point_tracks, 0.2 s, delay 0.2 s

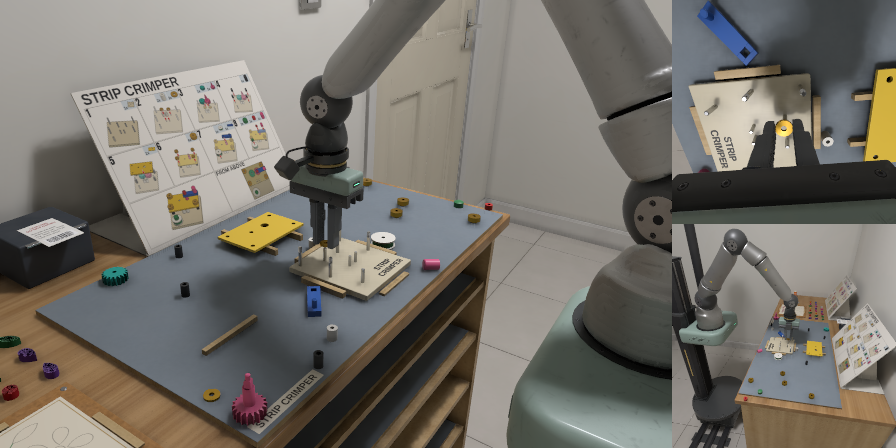R -16 23 943, -1 90 43, -82 -25 52, 18. Base. Camera 486, 1 -90 -43
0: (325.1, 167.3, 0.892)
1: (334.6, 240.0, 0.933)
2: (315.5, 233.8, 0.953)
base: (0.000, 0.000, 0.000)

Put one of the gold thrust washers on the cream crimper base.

0: (325.1, 171.7, 0.896)
1: (329.9, 242.5, 0.942)
2: (320.0, 239.2, 0.952)
